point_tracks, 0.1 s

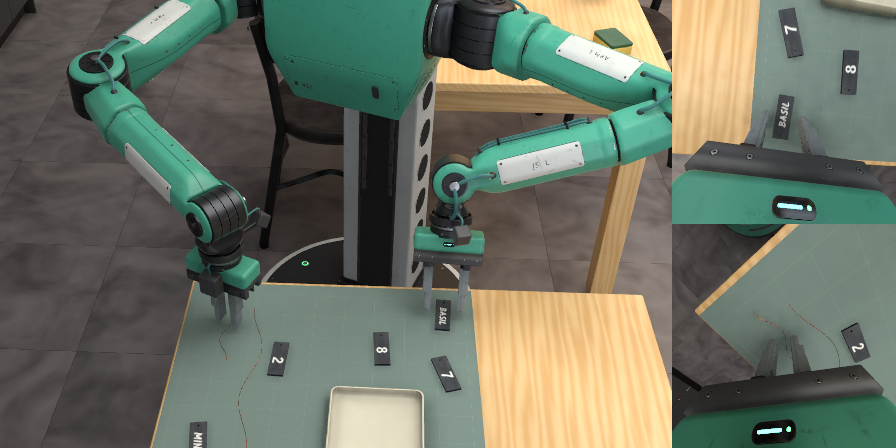R -176 147 1488, 1 78 63, 88 29 -37, 20. L 179 129 1504, -4 96 28, -99 -7 10, 44. Camera 1071, 0 -78 -63
0: (221.0, 257.4, 1.413)
1: (217.3, 308.8, 1.496)
2: (237.7, 316.7, 1.481)
10: (448.7, 231.3, 1.471)
11: (423.8, 299.1, 1.508)
12: (462.3, 302.3, 1.501)

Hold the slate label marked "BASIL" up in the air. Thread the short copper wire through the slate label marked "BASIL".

0: (221.2, 262.3, 1.419)
1: (217.4, 313.3, 1.502)
2: (237.8, 321.2, 1.487)
10: (448.6, 236.2, 1.477)
11: (423.7, 303.6, 1.514)
12: (462.0, 306.8, 1.507)
